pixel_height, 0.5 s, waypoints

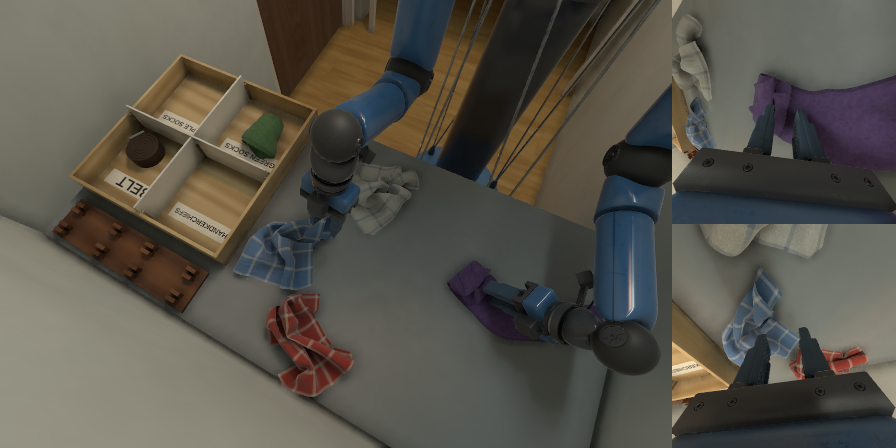R -47 615 252, -13 97 -20, 82 -1 -57, 39. L 293 696 122, -41 78 47, 51 62 -59, 26. Base. Camera 731, -4 93 37, 100 4 0

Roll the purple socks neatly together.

R325222116500501500500 L501297045484500486509 B500500500
